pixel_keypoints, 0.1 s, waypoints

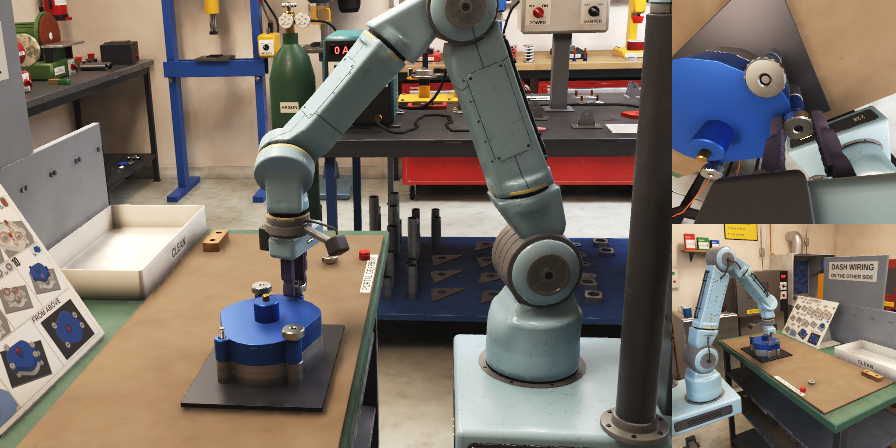R -68 96 1245, 2 95 30, 42 -28 86, 27. Base. Camera 563, -3 -95 -30

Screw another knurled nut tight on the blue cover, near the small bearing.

R451481501450597511459590490 B500500500
